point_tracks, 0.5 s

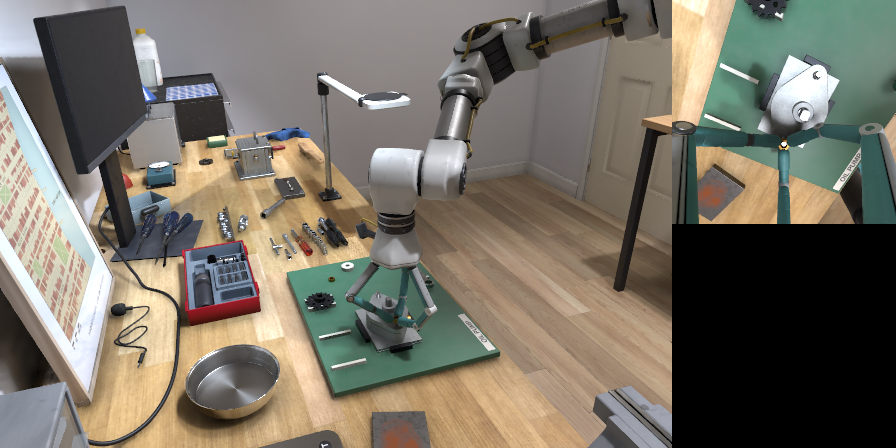R 106 188 903, 5 90 43, 98 -13 15, 9, tips 0 -11 166, 9 5 167, -9 5 167. Base. Camera 605, -5 -90 -43
0: (395.4, 270.9, 0.852)
1: (387.7, 331.4, 0.901)
2: (403.8, 328.8, 0.906)
3: (0.000, -0.011, 0.166)
4: (0.009, 0.005, 0.167)
5: (-0.009, 0.005, 0.167)
base: (0.000, 0.000, 0.000)

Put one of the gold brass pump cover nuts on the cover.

0: (395.9, 274.2, 0.855)
1: (390.0, 333.0, 0.907)
2: (401.5, 333.0, 0.905)
3: (0.000, -0.006, 0.163)
4: (0.002, 0.002, 0.164)
5: (-0.003, 0.000, 0.163)
